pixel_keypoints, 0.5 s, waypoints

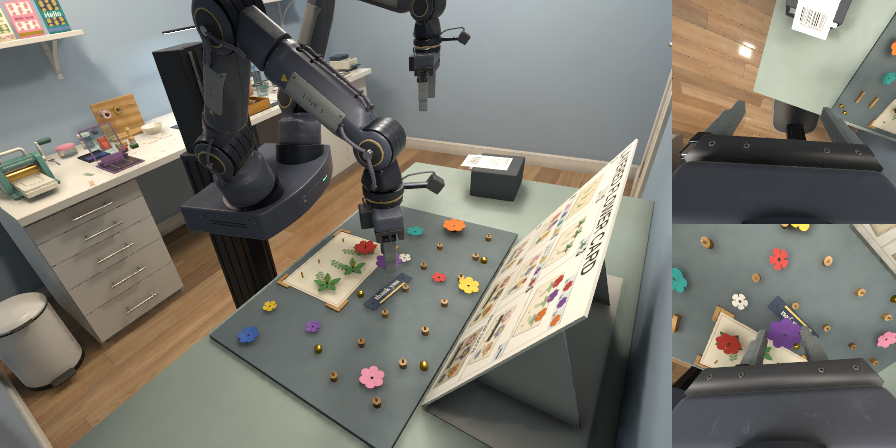R 99 61 715, 13 84 53, 3 53 -85, 49. L 246 -336 1024, 12 84 53, -36 54 -76, 110. Base. Camera 522, -13 -84 -53

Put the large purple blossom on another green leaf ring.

R508461580511525568519551581 L590242500585324500594303500 B500500500
